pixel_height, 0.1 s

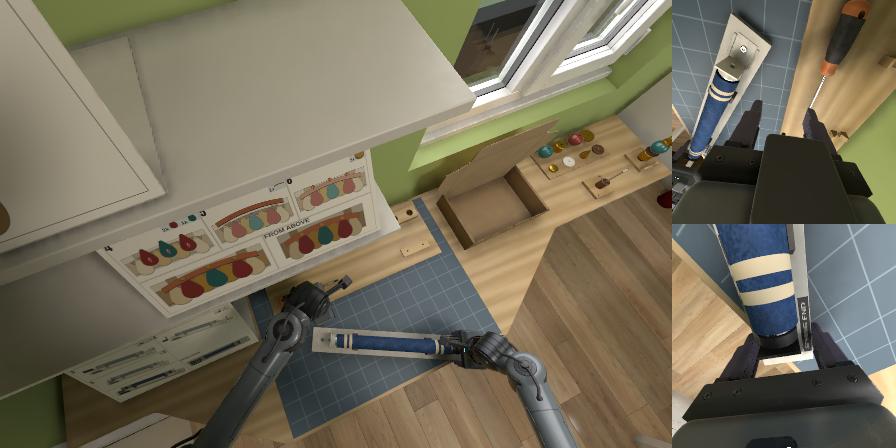R 373 973 -28, 0 100 0, 6 0 100, 70. L -30 865 87, 14 99 6, -39 0 92, 60. Base. Head 0 69. Camera 989, 0 93 36, 100 0 0

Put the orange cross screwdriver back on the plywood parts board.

R457342016500496500492 L329316135500500500500 E499500
